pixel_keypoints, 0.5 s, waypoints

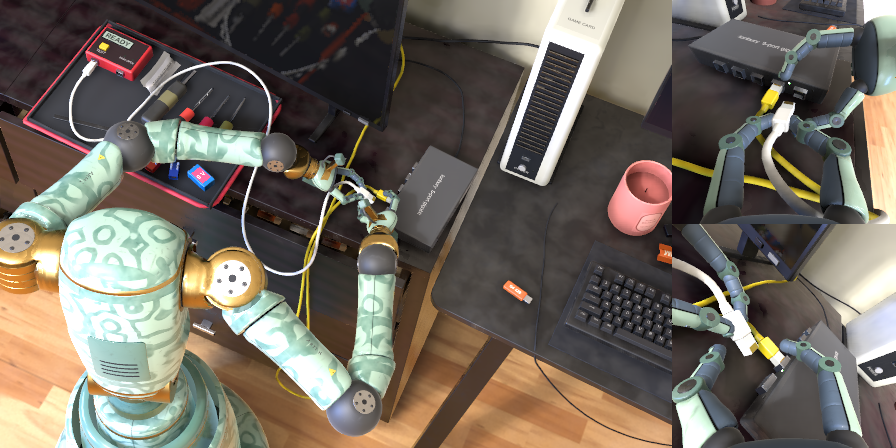R 86 -52 1960, 10 -68 72, 81 -37 -46, 42, tips 0 -51 92, 0 2 94. L 43 -56 1969, 83 39 39, -16 85 -50, 7, tips 0 7 95, 0 -10 96. Camera 1714, 5 -50 -87

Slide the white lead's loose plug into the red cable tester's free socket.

R561515488543479495575458503t500500500i500500500 L429416487485448500483433499t500470474i500539456
